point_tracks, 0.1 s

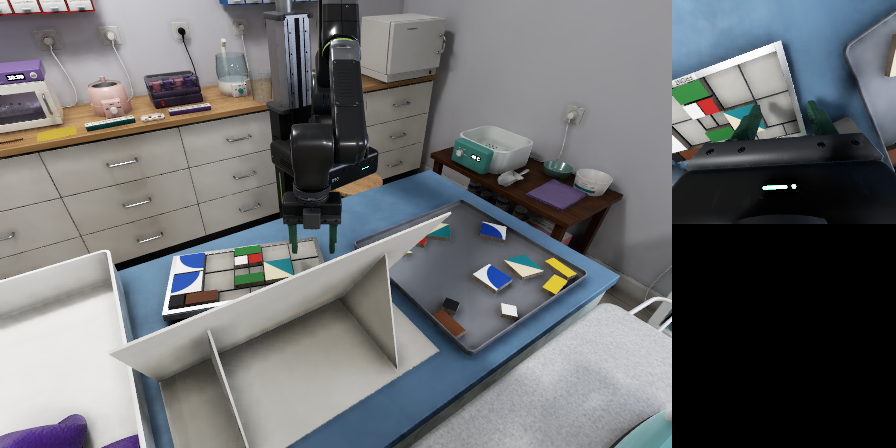R -47 47 757, -1 81 58, 100 0 2, 67. Base. Camera 541, 1 -81 -58
0: (311.2, 196.6, 0.687)
1: (291.8, 245.5, 0.756)
2: (333.2, 245.5, 0.758)
base: (0.000, 0.000, 0.000)

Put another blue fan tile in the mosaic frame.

0: (340.4, 194.3, 0.694)
1: (319.2, 241.3, 0.768)
2: (359.8, 244.9, 0.759)
